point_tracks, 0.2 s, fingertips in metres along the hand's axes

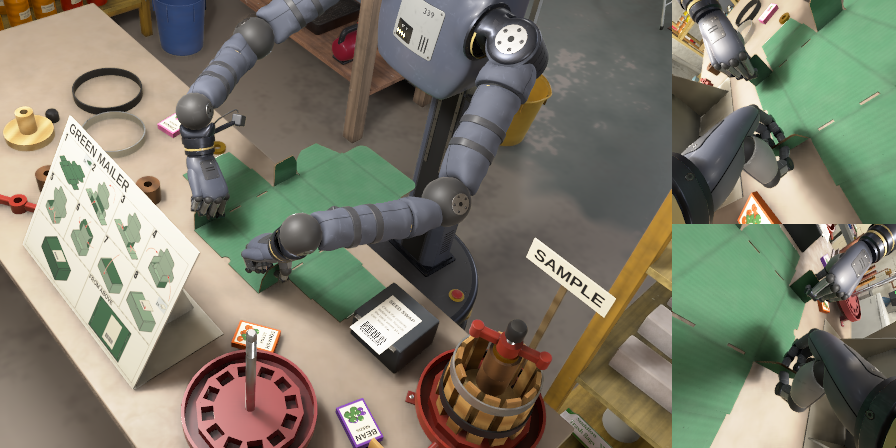R -274 -23 1510, -33 66 67, 57 71 -42, 0, tips 17 35 106, 20 51 107, 6 44 70, -10 40 61, -21 40 55. L -125 102 1415, -2 74 68, 69 50 -53, 0, tips 18 -36 106, 19 -51 107, 6 -44 69, -10 -40 61, -21 -39 55. Base. Camera 1140, 10 -68 -73
0: (218.0, 171.5, 1.429)
1: (203.0, 208.7, 1.514)
2: (207.6, 215.3, 1.505)
3 thumb: (0.017, 0.035, 0.106)
4 index: (0.020, 0.051, 0.107)
5 middle: (0.006, 0.044, 0.070)
6 ring: (-0.010, 0.040, 0.061)
7 little: (-0.021, 0.040, 0.055)
10: (269.4, 230.4, 1.334)
11: (275.2, 277.4, 1.409)
12: (268.8, 271.9, 1.420)
13 thumb: (0.018, -0.036, 0.106)
14 index: (0.019, -0.051, 0.107)
15 middle: (0.006, -0.044, 0.069)
16 ring: (-0.010, -0.040, 0.061)
17 little: (-0.021, -0.039, 0.055)
base: (0.000, 0.000, 0.000)

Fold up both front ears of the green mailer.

0: (217.8, 171.6, 1.429)
1: (202.7, 208.6, 1.514)
2: (207.4, 215.3, 1.505)
3 thumb: (0.018, 0.045, 0.101)
4 index: (0.021, 0.043, 0.102)
5 middle: (0.006, 0.044, 0.068)
6 ring: (-0.010, 0.040, 0.059)
7 little: (-0.021, 0.041, 0.053)
10: (269.4, 230.7, 1.334)
11: (275.4, 277.8, 1.409)
12: (268.8, 272.2, 1.420)
13 thumb: (0.019, -0.045, 0.102)
14 index: (0.021, -0.044, 0.103)
15 middle: (0.006, -0.044, 0.066)
16 ring: (-0.010, -0.040, 0.059)
17 little: (-0.021, -0.040, 0.053)
